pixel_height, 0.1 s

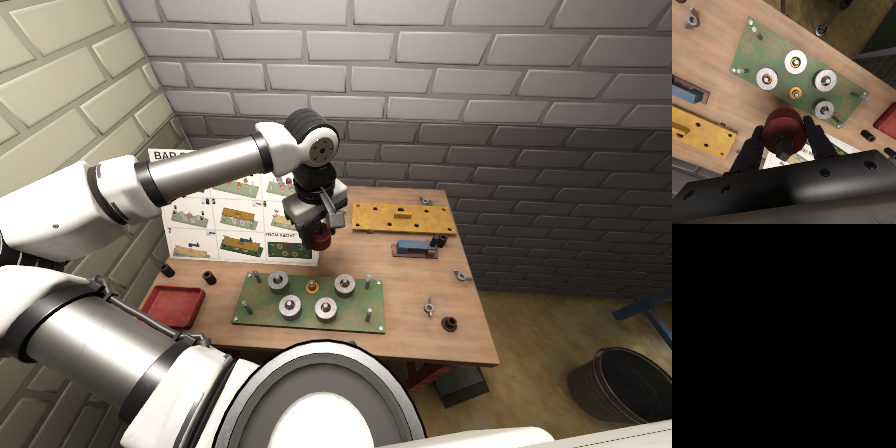R -36 417 325, 0 100 -1, -79 0 -61, 52. Base. Camera 628, 0 76 65, 100 0 0

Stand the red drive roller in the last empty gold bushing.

R317235211500500500490 B500500500
